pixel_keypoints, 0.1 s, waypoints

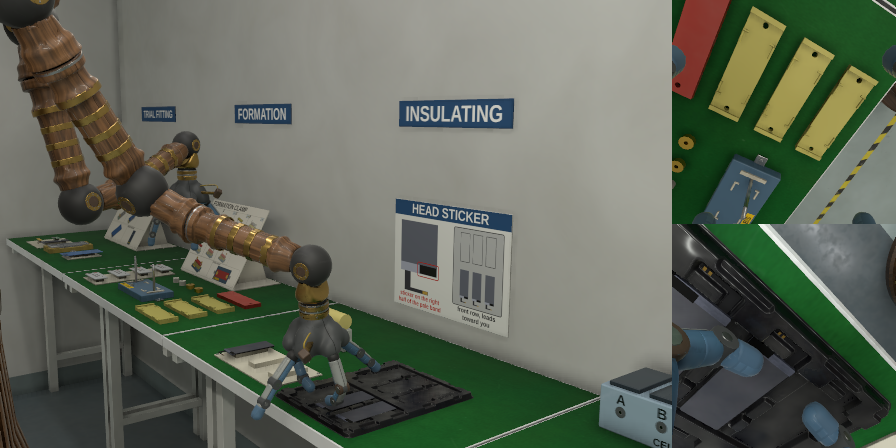R -33 351 1465, 6 96 27, -59 -19 79, 50, tips 0 -35 165, 145 0 158, 0 35 164, -146 0 158. L -444 45 2170, 0 99 15, 34 14 -93, 195, tips 0 110 179, 110 0 179, 0 -110 179, -110 0 179. Camera 591, 0 -99 -15

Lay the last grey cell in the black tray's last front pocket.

R474656512487744513470728510t500501499i499500501m500500500r501500501 L352462500359530500348513500
